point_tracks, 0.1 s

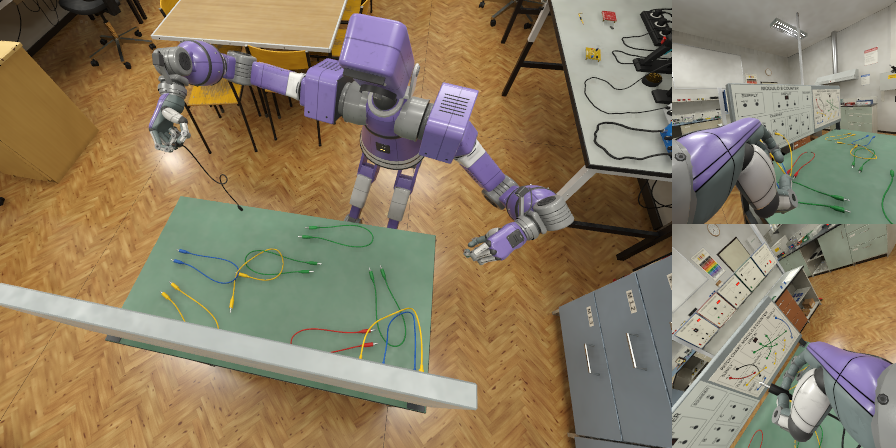R -390 -189 794, 56 83 -4, -81 56 14, 0, tips 19 35 106, 20 55 108, 6 45 63, -10 43 56. L 347 69 846, -62 33 71, 57 -43 70, 10, tips 18 -29 106, 17 -65 108, 6 -44 74, -10 -40 66. Base. Camera 1018, -4 -49 -87
0: (153.6, 108.7, 0.799)
1: (182.4, 145.2, 0.793)
2: (176.5, 149.9, 0.796)
3: (0.019, 0.035, 0.106)
4: (0.020, 0.055, 0.108)
5: (0.006, 0.045, 0.063)
6: (-0.010, 0.043, 0.056)
10: (510.6, 235.6, 0.761)
11: (466.5, 246.2, 0.857)
12: (463.3, 251.8, 0.836)
13: (0.018, -0.029, 0.106)
14: (0.017, -0.065, 0.108)
15: (0.006, -0.044, 0.074)
16: (-0.010, -0.040, 0.066)
base: (0.000, 0.000, 0.000)

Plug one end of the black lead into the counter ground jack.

0: (144.1, 90.4, 0.762)
1: (174.2, 128.5, 0.756)
2: (168.0, 133.5, 0.759)
3: (0.020, 0.047, 0.100)
4: (0.021, 0.044, 0.102)
6: (-0.010, 0.042, 0.056)
10: (510.5, 235.6, 0.761)
11: (466.4, 246.3, 0.857)
12: (463.2, 251.9, 0.836)
13: (0.018, -0.029, 0.107)
14: (0.017, -0.064, 0.108)
15: (0.006, -0.043, 0.074)
